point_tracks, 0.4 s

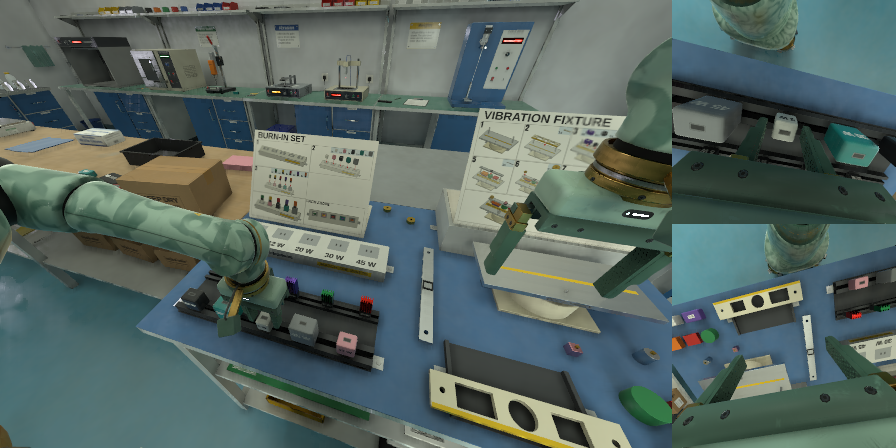R 257 60 271, 0 78 63, -96 -18 22, 110. L -147 194 464, 0 78 63, -96 -17 21, 46. Base. Camera 456, 0 -77 -63
0: (629.6, 185.2, 0.196)
1: (613.4, 285.3, 0.257)
2: (488.0, 261.2, 0.285)
10: (250.2, 281.1, 0.389)
11: (249.8, 312.4, 0.471)
12: (278.5, 320.7, 0.457)
base: (0.000, 0.000, 0.000)

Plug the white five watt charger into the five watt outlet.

0: (630.2, 185.3, 0.195)
1: (613.7, 285.5, 0.257)
2: (488.2, 261.3, 0.285)
10: (251.8, 284.9, 0.396)
11: (251.2, 315.0, 0.478)
12: (279.5, 323.2, 0.465)
